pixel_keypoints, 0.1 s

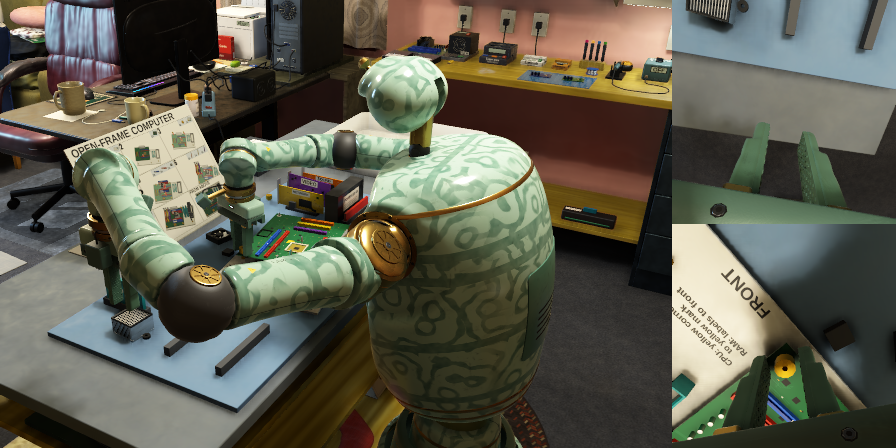R -208 52 1540, -1 90 44, -70 -32 64, 26. L -336 119 1098, -1 90 44, 85 24 -47, 26. Base. Camera 1595, 2 -90 -44

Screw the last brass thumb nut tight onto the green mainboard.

R404457499 B500500500
